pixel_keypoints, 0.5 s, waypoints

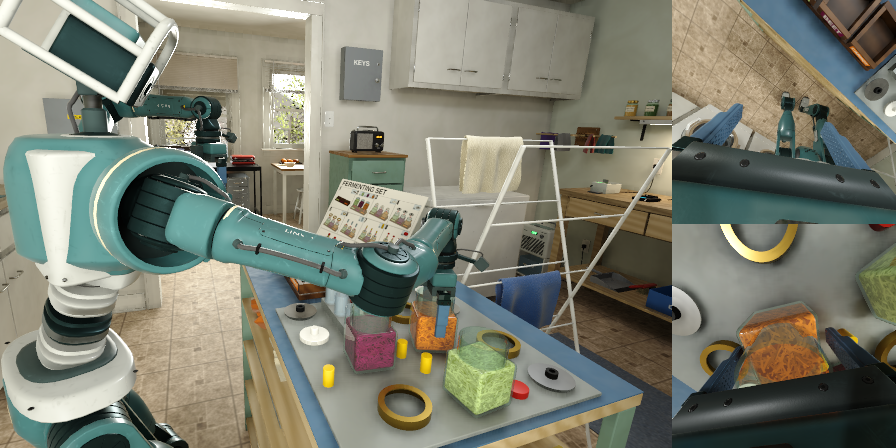R 210 201 829, -4 97 25, -1 25 -97, 110. L -349 -104 1066, -3 97 25, 72 20 -67, 110. Base. Camera 469, 3 -97 -25

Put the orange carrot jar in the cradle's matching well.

R601559500591622481601653521 L372377500 B500500500
